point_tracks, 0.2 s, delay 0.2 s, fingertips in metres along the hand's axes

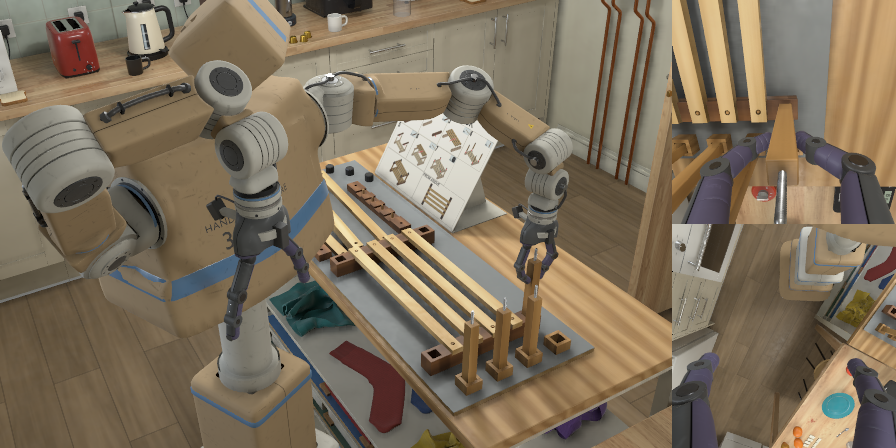R -90 104 1041, 5 85 53, 60 -45 66, 126, tips 0 -74 146, 0 74 147. L 432 113 1671, 2 86 52, 88 -26 40, 17, tips 0 17 145, 0 -16 146. Base. Camera 1161, -5 -85 -53
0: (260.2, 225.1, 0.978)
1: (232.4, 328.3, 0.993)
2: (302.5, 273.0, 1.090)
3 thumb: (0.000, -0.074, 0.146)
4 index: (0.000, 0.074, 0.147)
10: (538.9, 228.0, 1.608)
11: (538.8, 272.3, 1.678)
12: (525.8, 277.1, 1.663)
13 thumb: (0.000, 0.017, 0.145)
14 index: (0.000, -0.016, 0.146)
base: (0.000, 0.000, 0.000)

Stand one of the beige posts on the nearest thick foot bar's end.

10: (538.9, 228.1, 1.609)
11: (542.0, 271.2, 1.682)
12: (522.4, 278.4, 1.660)
13 thumb: (0.000, 0.027, 0.146)
14 index: (0.000, -0.026, 0.146)
